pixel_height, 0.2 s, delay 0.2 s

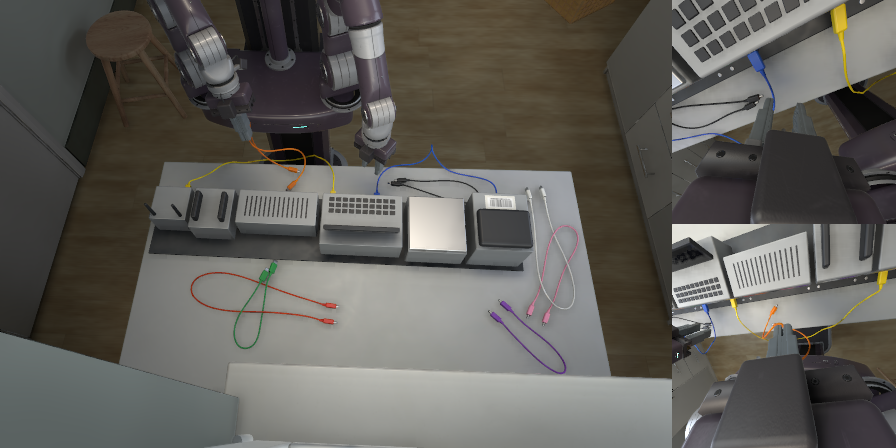R -235 904 644, 18 95 -27, -98 19 3, 1. L 76 1041 636, 0 100 -1, -79 0 61, 30. Base. Camera 1139, -2 91 41, 100 2 0

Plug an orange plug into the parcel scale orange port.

R224144181512501513499 L364163099500465501500 B500500500
